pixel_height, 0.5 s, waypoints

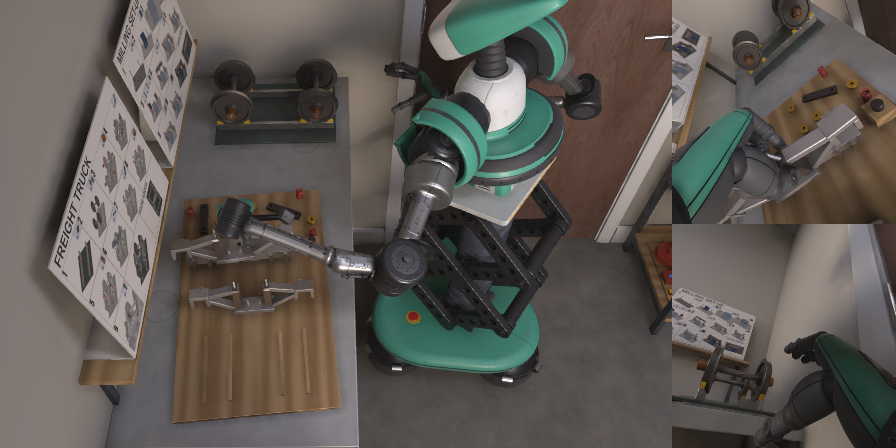R 151 1252 1426, -98 15 -14, -18 -95 24, 96, tips 15 -12 123, 21 106 124, 4 106 125, -13 107 122, -28 104 102. L -203 1170 863, -5 100 -1, 9 0 -100, 9, tips 17 -29 124, 15 -62 125, 6 -44 68, -10 -40 59, -21 -40 53. Base. Camera 1299, -1 79 61, 100 1 0

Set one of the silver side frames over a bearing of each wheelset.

R392090047t500500500i500500500m500500500r500500500l500500500 L255185158501504501491t499477492i504520492m500500496r499499498l500499498 B500500500
